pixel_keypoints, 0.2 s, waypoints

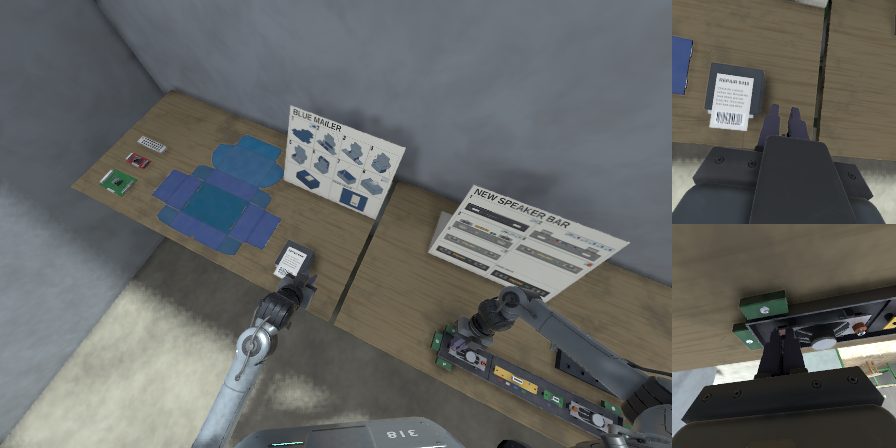R 408 409 818, -21 73 66, 90 41 -16, 7. L -83 170 764, 27 -16 95, 88 44 -18, 16. Base. Head -4 68. Camera 946, 0 -38 -93

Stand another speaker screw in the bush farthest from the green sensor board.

R639655500613673501624683499 L456603500 B500500500
